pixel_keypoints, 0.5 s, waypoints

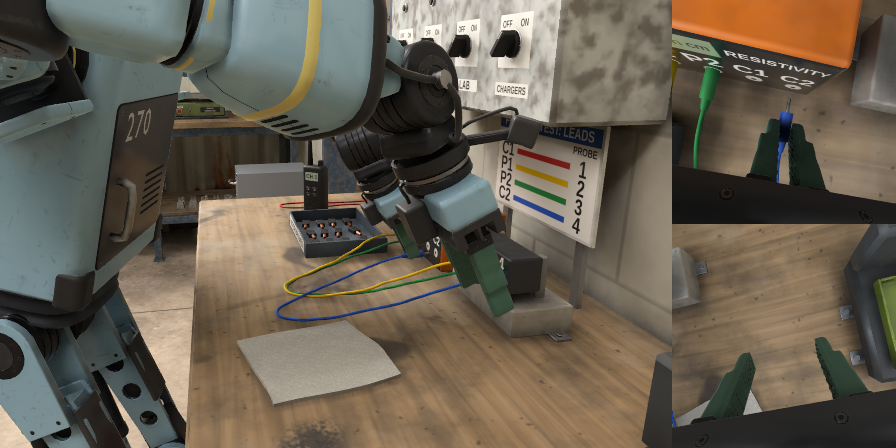R 143 61 557, 41 85 34, 21 27 -94, 60. L 131 44 998, 43 84 34, 20 28 -94, 11. Base. Camera 363, 0 -96 -28

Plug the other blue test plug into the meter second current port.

R602433500 L556449504585538510580533499 B500500500
